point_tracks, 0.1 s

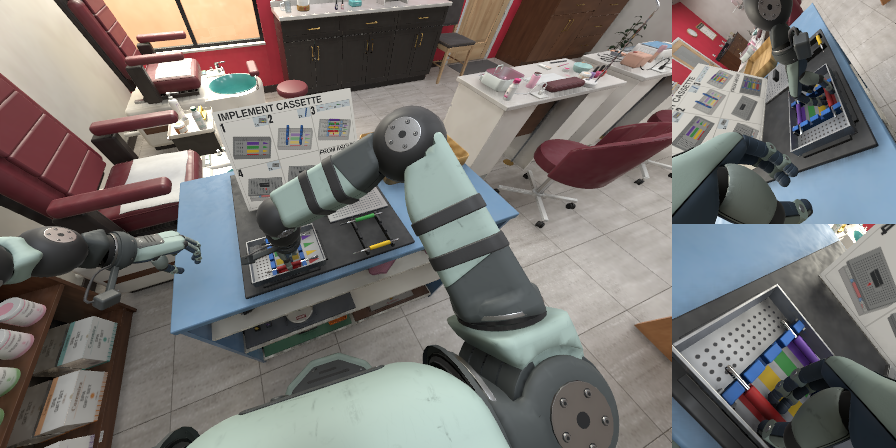R -129 108 614, 10 82 56, -31 -51 80, 16, tips 12 25 105, 20 53 106, 6 53 106, -8 34 53. L -329 89 495, 0 59 81, -64 62 -46, 22, tips 12 -22 105, 20 -57 105, 6 -57 106, -8 -34 55. Base. Camera 595, 0 -59 -81
0: (277.0, 226.9, 0.547)
1: (288.8, 266.8, 0.600)
2: (287.0, 258.4, 0.628)
3: (0.012, 0.025, 0.105)
4: (0.020, 0.053, 0.106)
5: (0.006, 0.053, 0.106)
6: (-0.008, 0.034, 0.053)
10: (150.4, 232.9, 0.398)
11: (177.2, 269.9, 0.486)
12: (195.1, 256.5, 0.505)
13: (0.012, -0.022, 0.105)
14: (0.020, -0.057, 0.105)
15: (0.006, -0.057, 0.106)
16: (-0.008, -0.034, 0.055)
base: (0.000, 0.000, 0.000)

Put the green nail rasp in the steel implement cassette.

0: (276.1, 223.5, 0.535)
1: (288.1, 264.5, 0.588)
2: (286.4, 256.1, 0.616)
4: (0.020, 0.054, 0.106)
5: (0.005, 0.054, 0.106)
6: (-0.008, 0.034, 0.055)
10: (150.4, 233.0, 0.398)
11: (177.0, 270.1, 0.485)
12: (195.1, 256.5, 0.505)
16: (-0.008, -0.034, 0.054)
